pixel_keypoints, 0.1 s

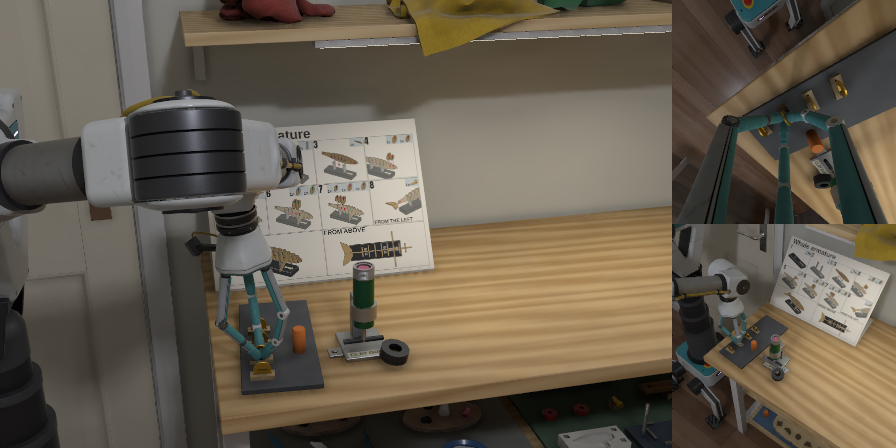R -115 193 1174, 12 92 37, 78 -32 53, 0, tips 0 -5 199, 5 4 199, -4 3 199. Camera 639, -1 -93 -37

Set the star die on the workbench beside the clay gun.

R411569498417679498430669500t500506498i492495497m509495496
